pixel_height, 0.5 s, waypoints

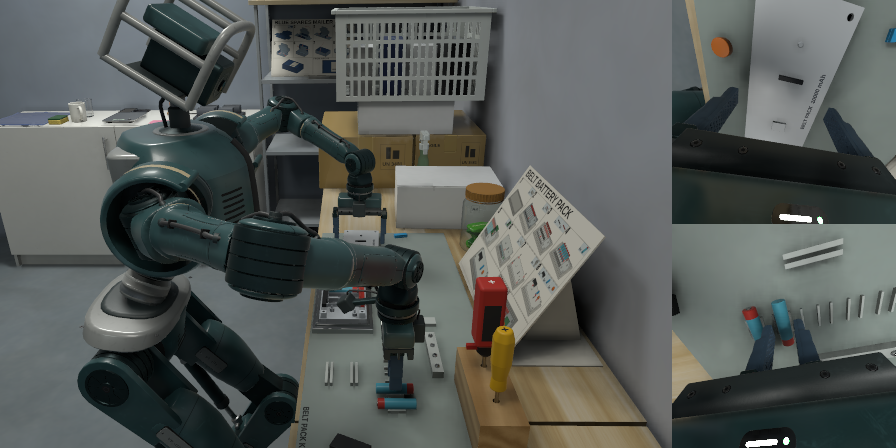R 92 600 770, 0 100 0, 2 0 100, 26. L 55 596 1341, 0 100 0, 100 0 -8, 110. Base. Camera 643, 0 38 92, 100 1 0

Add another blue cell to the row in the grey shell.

R394382028500500500500 L359237048499500500500 B500500500
